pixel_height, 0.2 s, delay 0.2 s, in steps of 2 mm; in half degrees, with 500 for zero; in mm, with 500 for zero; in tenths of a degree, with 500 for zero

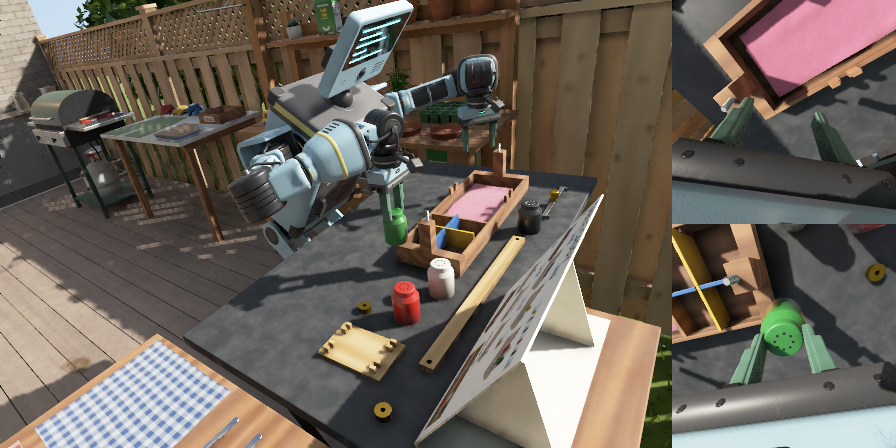R 61 464 901, 0 100 -1, -62 -1 -78, 43. L 365 456 1236, 0 100 1, -99 0 -10, 70. Base. Camera 1425, -8 47 88, 99 17 0

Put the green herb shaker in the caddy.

R410201480500500500495 L478144484 B500500500
